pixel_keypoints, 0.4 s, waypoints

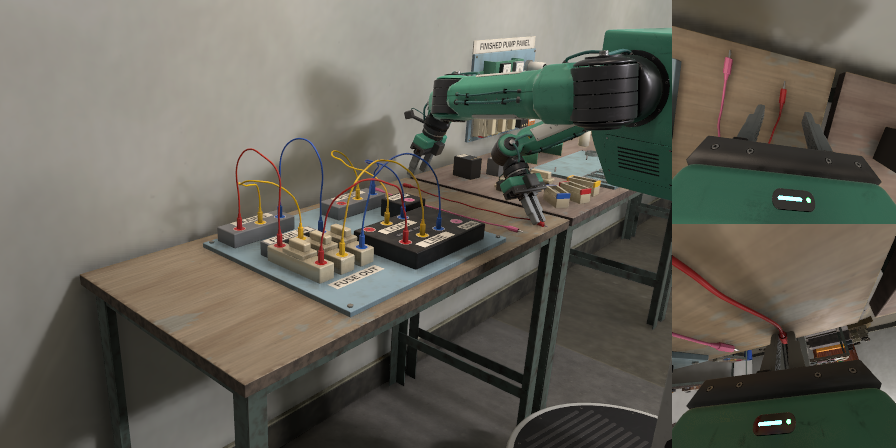R 529 -13 1675, 31 90 -30, 88 -15 45, 11. L 247 -166 1939, -29 79 55, 66 -25 71, 56. Base. Camera 558, 2 -94 -34

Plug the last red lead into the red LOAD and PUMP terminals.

R687404475695471496700470494 L604383492585412501571419501 B500500500
